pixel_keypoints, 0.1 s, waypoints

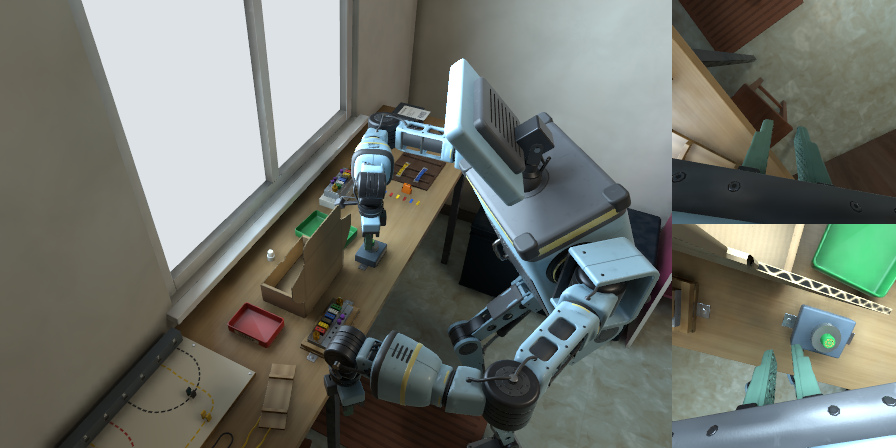R 92 54 1499, -1 74 67, -2 -67 74, 19. L 22 401 1162, 1 74 67, 29 64 -72, 26. Base. Camera 1941, -1 -74 -67

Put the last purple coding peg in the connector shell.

R537448551535502547535486550 L509722500512779500506752500 B500500500
